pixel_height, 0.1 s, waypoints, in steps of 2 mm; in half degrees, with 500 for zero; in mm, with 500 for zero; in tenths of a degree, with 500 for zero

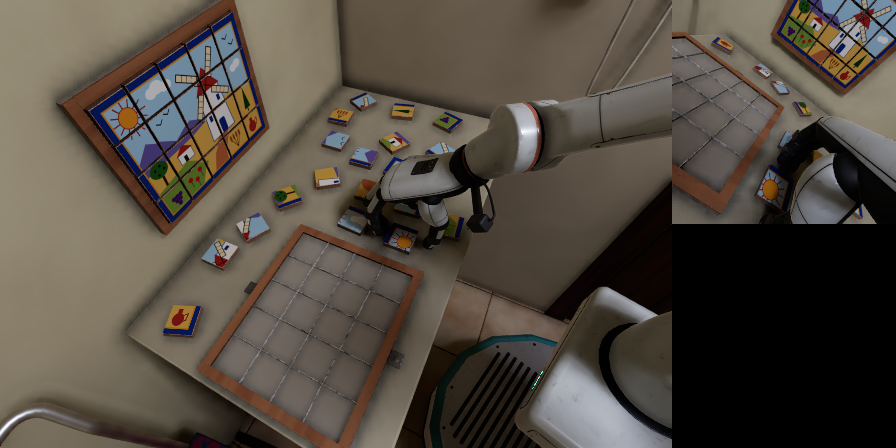R 89 567 403, 0 100 0, -89 0 47, 75, tips 21 18 177, 33 115 178, 9 115 178, -14 57 94, -30 56 84. Base. Camera 1437, -6 79 60, 100 8 0

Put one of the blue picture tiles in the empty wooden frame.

R402233432500502500501t500500500i500499500m500500500r500501500l501499500 B501501500
